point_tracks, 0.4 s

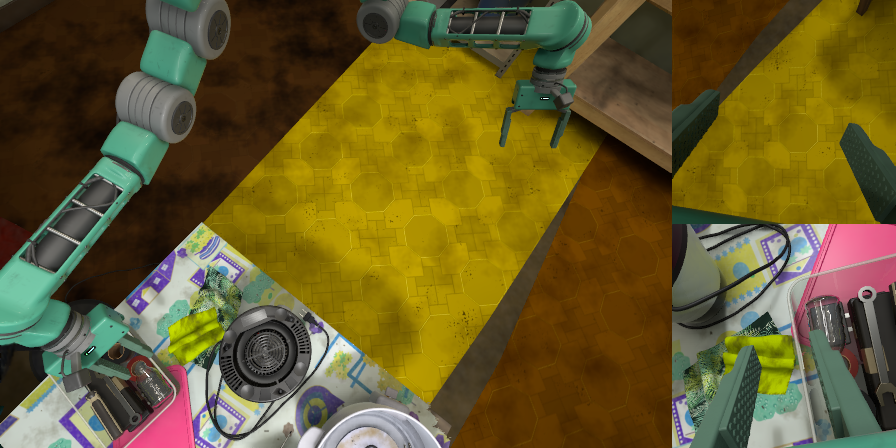R -373 264 647, 35 61 71, -67 69 -27, 40. L 470 -202 835, 8 77 64, -97 -8 22, 104. Base. Camera 902, 10 -33 -94
0: (82.7, 339.0, 0.562)
1: (151.0, 349.9, 0.655)
2: (124.6, 375.4, 0.639)
10: (542.2, 90.5, 0.759)
11: (499.9, 139.6, 0.849)
12: (555.5, 140.9, 0.822)
base: (0.000, 0.000, 0.000)

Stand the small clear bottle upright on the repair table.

0: (65.3, 356.3, 0.586)
1: (132.0, 368.4, 0.676)
2: (105.4, 390.0, 0.663)
10: (542.2, 90.6, 0.759)
11: (499.9, 139.8, 0.849)
12: (555.6, 141.0, 0.822)
